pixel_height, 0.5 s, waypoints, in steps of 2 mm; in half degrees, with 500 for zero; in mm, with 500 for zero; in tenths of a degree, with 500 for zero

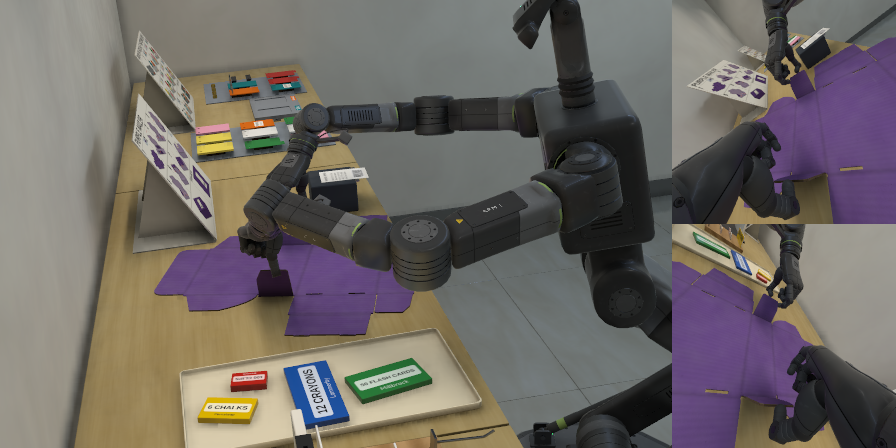R -159 773 1924, -7 99 -12, -50 -14 -85, 29, tips 15 17 106, 16 78 107, 6 44 74, -10 40 66, -21 39 59. L -191 773 1664, -5 99 13, 28 14 -95, 28, tips 15 -17 106, 16 -77 107, 6 -44 74, -10 -40 66, -21 -39 60. Base. Camera 1643, -3 38 92, 100 8 0

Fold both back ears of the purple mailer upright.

R284245413500537499501t502499500i500500500m500500499r500500500l500500500 L273272413500464499501t501501500i500500500m500500500r499500500l501500500 B500500500
